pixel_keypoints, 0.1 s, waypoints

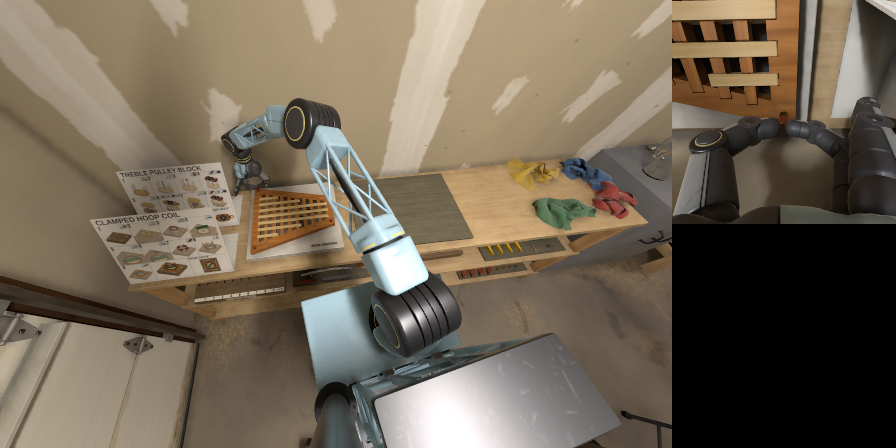R -397 -181 1123, -1 55 83, -100 6 -4, 5, tips 0 -16 158, 30 102 174, 0 12 160, -30 99 175. Base. Head -16 57. Camera 931, 0 -54 -84

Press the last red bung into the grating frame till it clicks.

R413418500422444500420445500t500502498i500507495m500496498r500501500 B500500500 E502500
